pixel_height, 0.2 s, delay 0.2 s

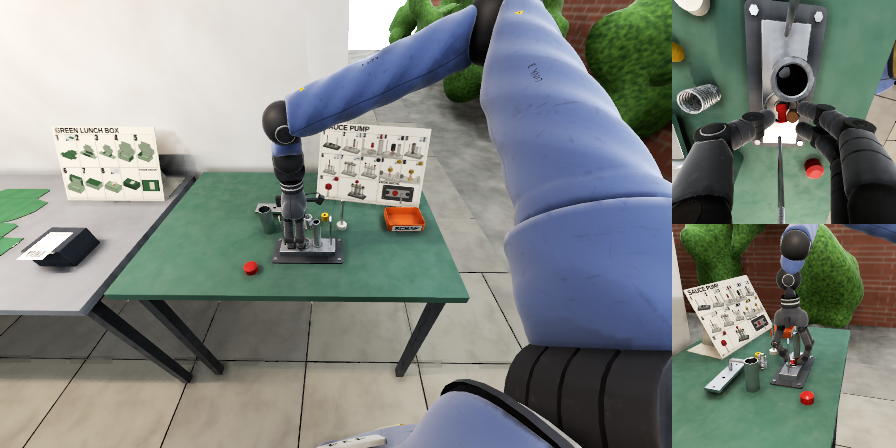R -118 544 536, 0 100 -5, -1 -5 -100, 27, tips 0 -23 176, 15 26 178, -15 27 178. Camera 609, 0 67 74, 100 0 0

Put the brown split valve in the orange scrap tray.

R298237065500500500497t500499501i500496500m500496500
